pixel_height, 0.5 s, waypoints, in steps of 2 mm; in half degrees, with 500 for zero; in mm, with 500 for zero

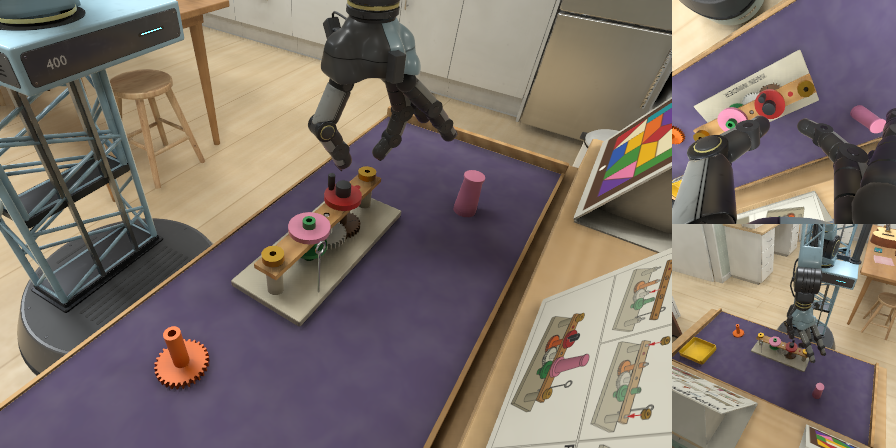R 50 317 527, 2 100 0, 89 -1 46, 36, tips 0 -31 176, 30 125 157, 0 28 178, -30 125 157. Camera 1277, 3 65 76, 100 -4 0

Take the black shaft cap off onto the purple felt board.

R345155477500493501501t500499500i500500500m500500500r500500500
